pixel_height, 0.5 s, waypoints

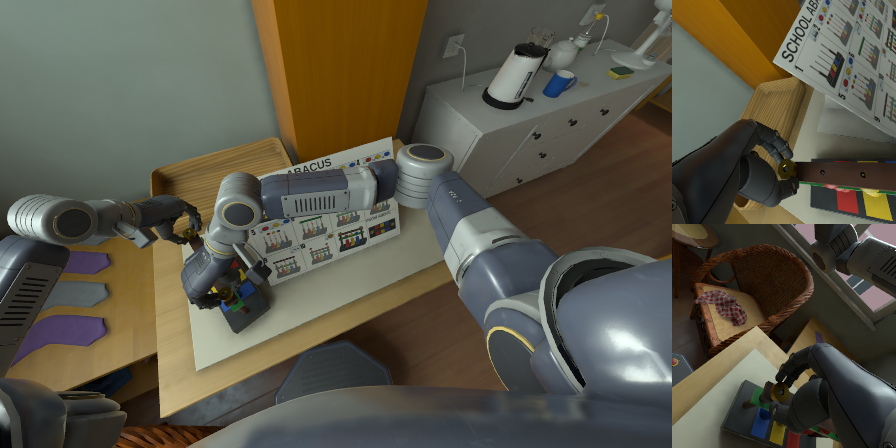R -226 500 152, 0 100 0, -83 0 -56, 26, tips 15 26 124, 24 67 125, 7 67 125, -10 40 66, -22 39 60. L -346 500 295, 0 100 0, -34 0 -94, 24, tips 16 -27 125, 24 -65 125, 6 -66 125, -10 -40 66, -21 -39 59. Base. Head -11 57. Camera 689, 0 84 54, 100 0 0

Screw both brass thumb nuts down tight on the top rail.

R224292190501591500479t502522494i499489497m499488496r500500495l502500496 L187231189501591500480t501477493i498512497m500511496r500500495l501499495 B500499500 E499500
